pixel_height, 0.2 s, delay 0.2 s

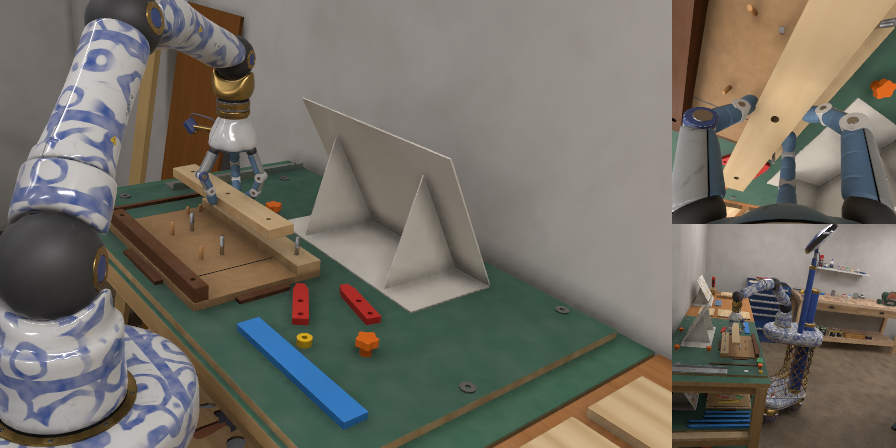R -158 467 1200, 1 100 0, 79 -1 61, 48, tips 0 -41 147, 20 19 143, -20 19 143. Base. Camera 593, 3 39 92, 100 -8 0

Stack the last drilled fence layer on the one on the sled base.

R233201110500501500485t500522494i491487495m508487495 B500500500
